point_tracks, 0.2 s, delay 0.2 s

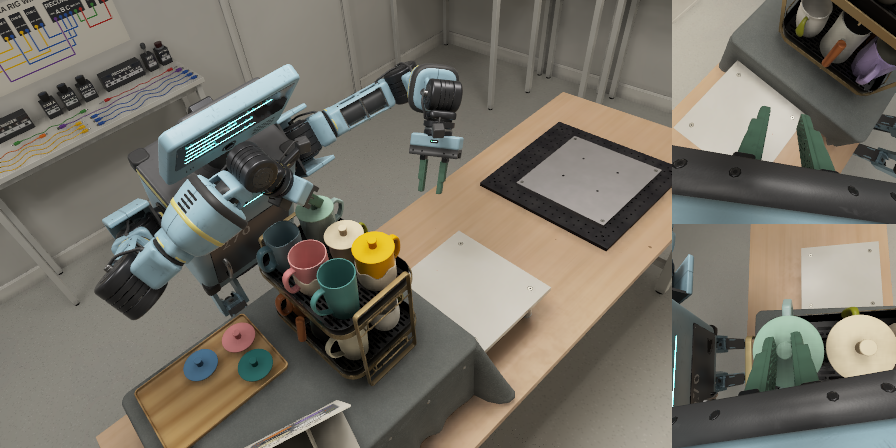R -49 -51 1060, 48 24 84, 76 36 -53, 17. L 220 -85 1165, -9 97 22, -90 -17 39, 31. Base. Camera 1237, -16 -70 -69
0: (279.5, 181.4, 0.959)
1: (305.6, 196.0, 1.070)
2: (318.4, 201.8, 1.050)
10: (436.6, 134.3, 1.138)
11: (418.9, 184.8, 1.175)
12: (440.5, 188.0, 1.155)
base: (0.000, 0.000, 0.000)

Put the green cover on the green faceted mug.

0: (279.5, 181.5, 0.959)
1: (302.6, 194.8, 1.075)
2: (321.5, 203.3, 1.046)
